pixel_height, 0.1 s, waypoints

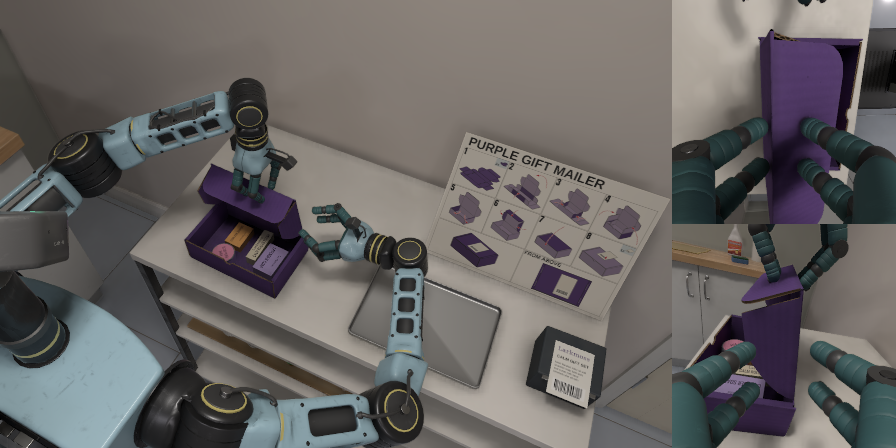R -16 874 656, -86 19 48, 44 -22 87, 41, tips 19 -29 131, 19 28 131, -19 28 131, -19 -28 131. L -133 817 712, 0 100 0, -46 0 -89, 24, tips 19 20 131, 19 -20 131, -19 -20 131, -19 19 130. Base. Camera 1029, 3 80 61, 100 -3 0

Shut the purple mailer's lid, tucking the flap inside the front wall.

R325222146526481466503t500499500i500502500m500502500r500499500 L258187211502500499499t500499500i500501500m500500500r500500500 B500501500
